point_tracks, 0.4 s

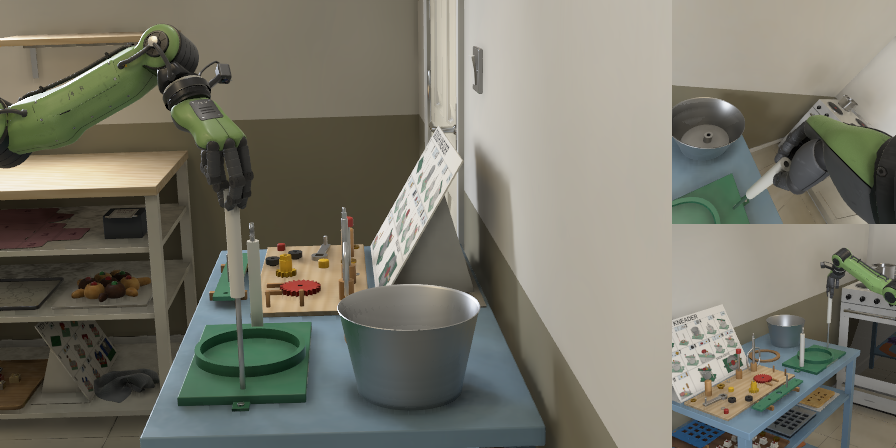R -144 -35 1333, 9 97 22, 57 14 -81, 12, tips 14 34 125, 24 61 126, 7 60 125, -11 43 56. Base. Camera 571, -3 -97 -24
0: (218.8, 108.4, 1.306)
1: (223.1, 195.6, 1.345)
2: (234.3, 198.3, 1.320)
3: (0.014, 0.034, 0.125)
4: (0.024, 0.061, 0.126)
5: (0.007, 0.060, 0.125)
6: (-0.011, 0.043, 0.056)
base: (0.000, 0.000, 0.000)

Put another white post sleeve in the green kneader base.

0: (222.5, 171.9, 1.327)
1: (228.9, 256.6, 1.362)
2: (236.3, 258.9, 1.346)
3: (0.017, 0.046, 0.121)
4: (0.023, 0.052, 0.123)
5: (0.006, 0.056, 0.124)
